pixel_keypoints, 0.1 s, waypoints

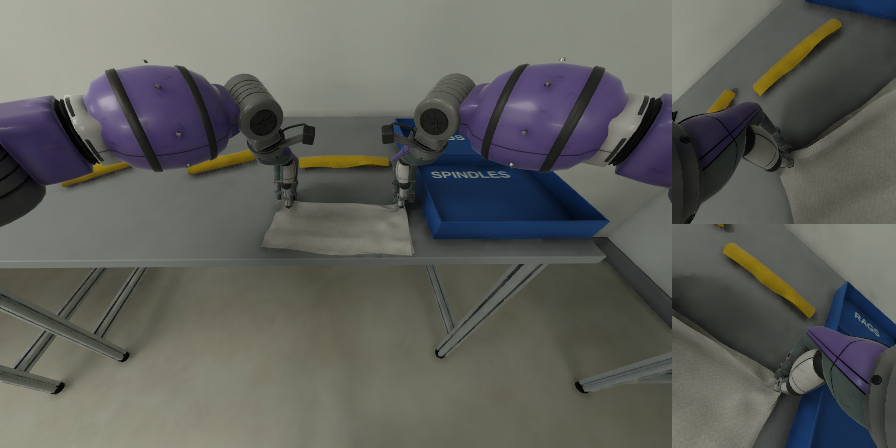R 143 -56 542, 1 86 51, -3 -51 86, 0, tips 14 36 126, 21 50 125, 4 52 126, -12 47 122. L -104 -56 542, -1 86 51, -6 51 -86, 0, tips 15 -36 126, 21 -50 126, 4 -51 125, -12 -47 122. Base. Head 0 46. Camera 1240, 0 -70 -72

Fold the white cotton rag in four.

R567375544560455544559453532t501514496i499492497m500496498r500500500 L450375543454456537456452536t501485496i500507498m500502499r500500500 B500501500 E500499
